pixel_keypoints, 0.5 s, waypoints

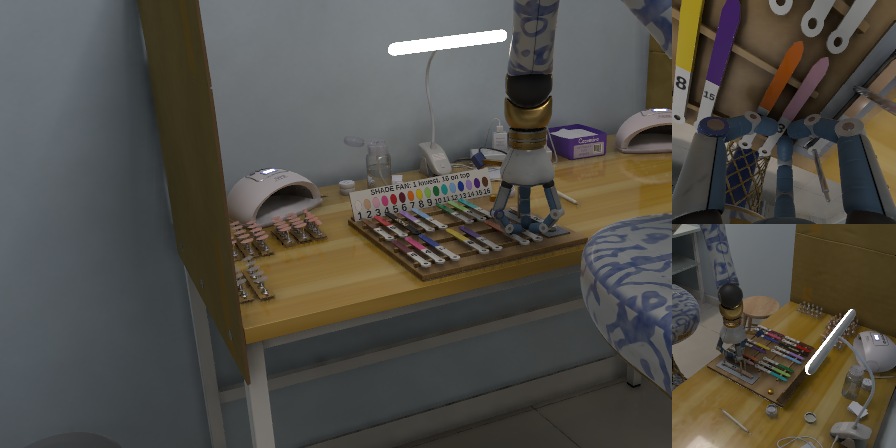R 322 13 1272, 6 95 32, 94 -17 31, 12, tips 0 -16 133, 10 7 132, -11 8 132. Base. Camera 477, -8 -94 -33

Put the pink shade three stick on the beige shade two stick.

R694367499684472498697470497t500503499i499498499m501498500 B500500500
